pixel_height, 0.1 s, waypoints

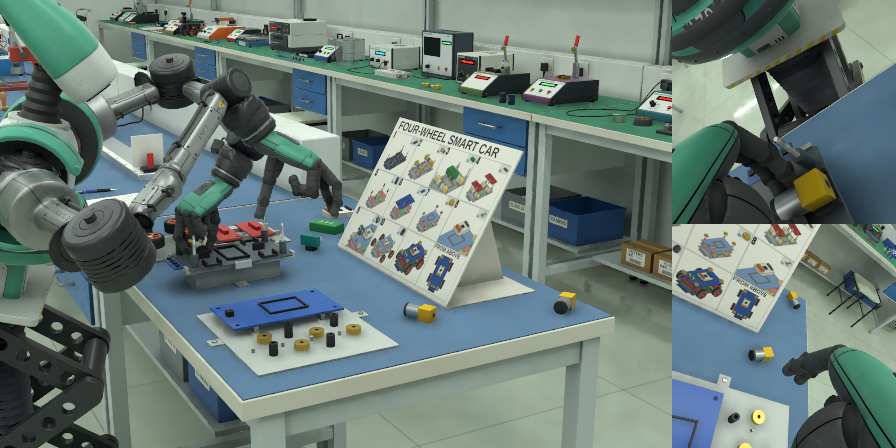R -66 382 1458, 1 100 1, 98 -1 18, 96, tips 15 -12 123, 24 105 124, 6 106 125, -10 40 66, -22 39 59. L -266 521 1708, 0 100 2, 87 -1 50, 19, tips 15 -26 124, 24 -59 126, 7 -60 125, -10 -43 56, -22 -42 51. Base. Camera 583, 0 27 96, 100 1 0

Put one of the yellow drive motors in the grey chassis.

R296208201500500499500t500500500m499500500r500500500l500500500 L197247061500500500486t501484496i498509497m499507497r500501500l500500500
